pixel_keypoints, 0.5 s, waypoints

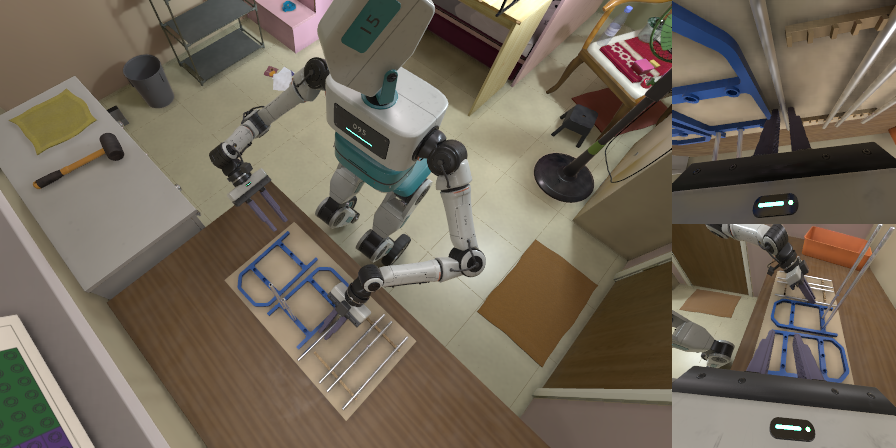R -183 -3 1092, 57 76 30, -69 65 -32, 34. L -33 344 1097, -51 74 45, 69 66 -30, 16. Base. Camera 1162, 1 -42 -91

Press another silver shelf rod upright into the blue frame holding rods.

R417452500 L508623493491663496487655492 B500500500
